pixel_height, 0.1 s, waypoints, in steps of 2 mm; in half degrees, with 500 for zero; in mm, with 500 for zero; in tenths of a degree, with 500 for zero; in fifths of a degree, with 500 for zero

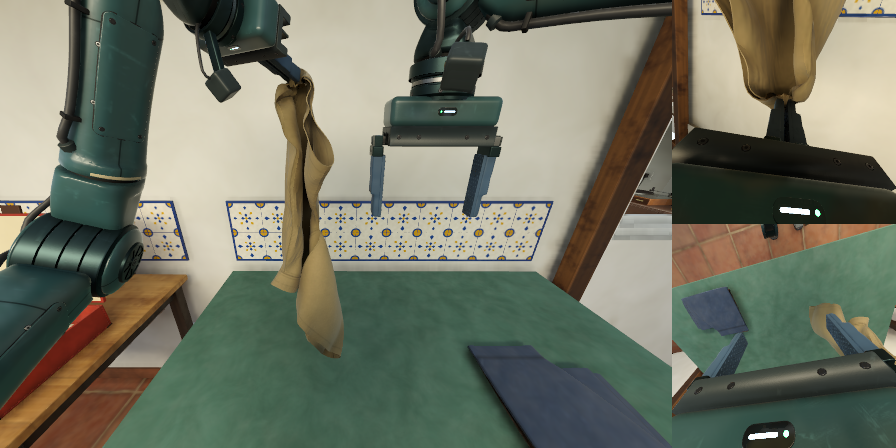R 112 88 279, 0 100 0, -100 0 0, 110. L -75 -88 439, 44 28 85, -89 -1 46, 3. Base. Head 0 22. Camera 1420, 0 38 93, 100 0 0

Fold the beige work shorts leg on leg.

R423205665 L289072754500500500497 B500500500 E500501
